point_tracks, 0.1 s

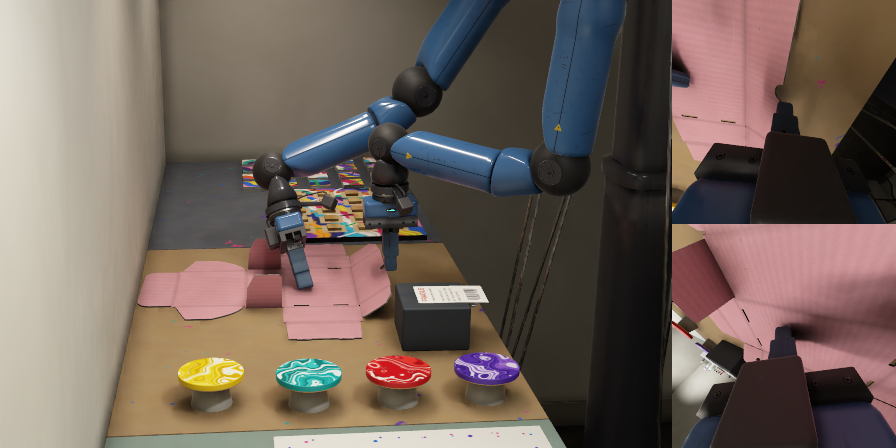R -58 108 2016, 28 93 -24, -7 26 96, 0. L 100 71 2006, 2 96 29, 100 -4 6, 0. Base. Camera 717, 0 -96 -30
0: (285.9, 220.8, 2.044)
1: (303.6, 280.1, 2.006)
2: (303.1, 282.4, 2.025)
10: (388.8, 198.6, 1.972)
11: (394.9, 261.3, 2.007)
12: (384.0, 261.7, 2.006)
base: (0.000, 0.000, 0.000)

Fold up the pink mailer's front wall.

0: (287.5, 225.5, 2.046)
1: (306.0, 284.7, 2.009)
2: (305.6, 286.9, 2.029)
10: (386.6, 195.6, 1.969)
11: (392.4, 258.3, 2.005)
12: (380.8, 258.8, 2.004)
